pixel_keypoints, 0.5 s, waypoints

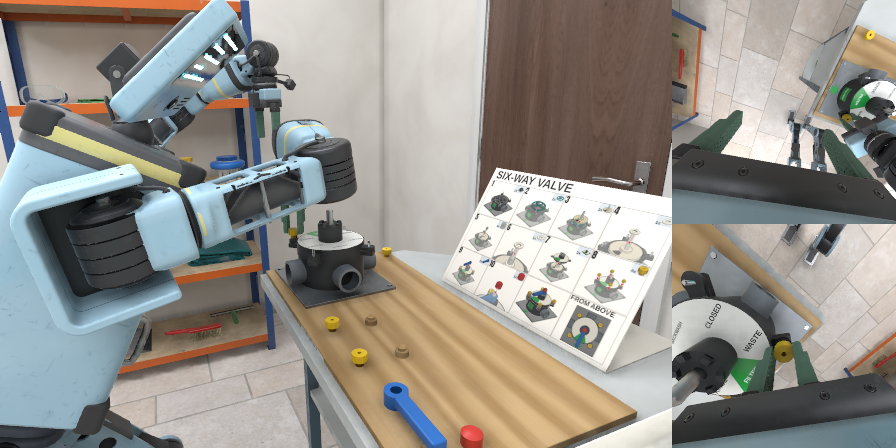R -103 10 1082, 2 96 28, -96 -6 27, 25. L -187 -248 1229, 3 96 28, 48 23 -85, 110. Base. Camera 442, -3 -96 -28

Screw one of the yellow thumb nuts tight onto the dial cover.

R455435501459509498457506504 L429298500 B500500500
